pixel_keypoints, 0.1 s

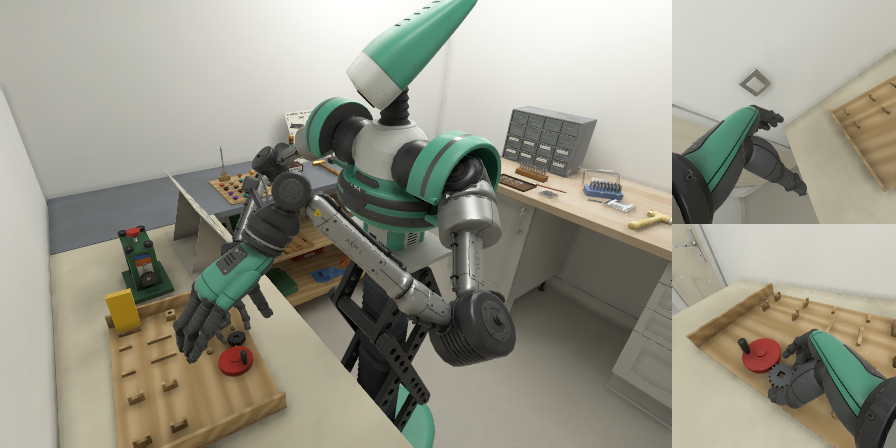R -262 280 992, 44 90 -3, -71 33 -62, 35, tips 15 12 125, 15 82 126, 6 44 74, -9 40 66, -22 39 60. L -154 147 551, -1 88 48, 83 -26 49, 96, tips 15 12 123, 21 -106 124, 4 -106 125, -13 -107 122, -28 -104 102. Base. Camera 1631, 2 -88 -48

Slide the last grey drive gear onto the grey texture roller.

R380603508409657508390673508i500500500m500500500r500500500l500500500 L382547500 B500500500
